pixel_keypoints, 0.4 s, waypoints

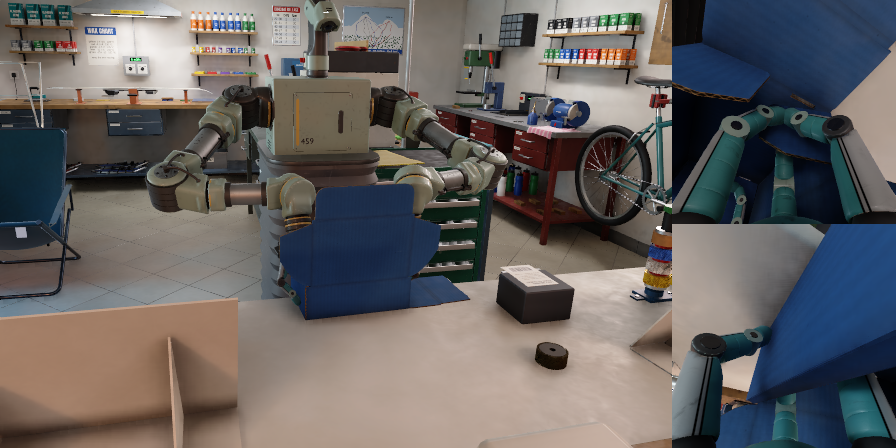R -63 164 1172, 13 99 -10, 98 -11 18, 8, tips 0 -21 145, 7 5 140, -3 5 142. L 136 141 1231, -13 94 33, 95 21 -21, 0, tips 0 6 145, 6 -2 146, -9 -5 147. Base. Camera 1393, 2 -95 -30

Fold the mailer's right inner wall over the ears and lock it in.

R459531497467611500475609499t500519490i487491492m516487486 L567520501564593501551588503t500485491i479511485m522513484 B500500500
